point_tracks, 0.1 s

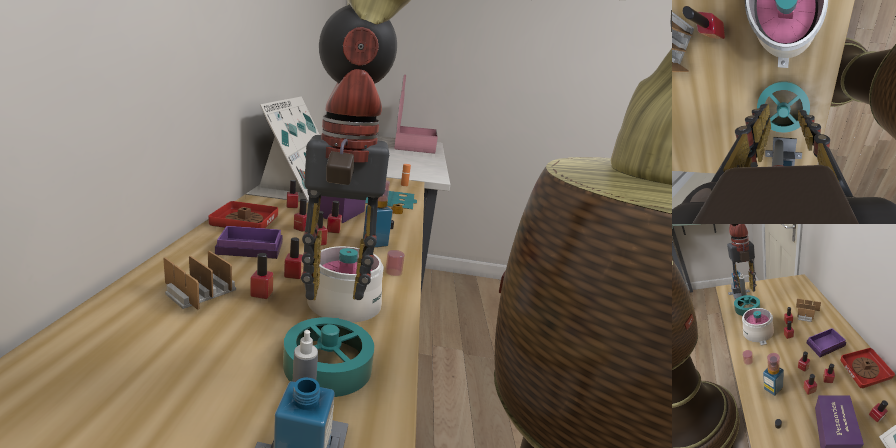R 1 72 555, -8 93 35, 99 10 -5, 46. Base. Camera 382, 7 -94 -34
0: (343.7, 189.2, 0.513)
1: (310.0, 276.2, 0.557)
2: (361.2, 281.9, 0.554)
base: (0.000, 0.000, 0.000)

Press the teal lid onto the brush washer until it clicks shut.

0: (339.8, 209.9, 0.511)
1: (306.9, 300.6, 0.544)
2: (356.8, 297.2, 0.562)
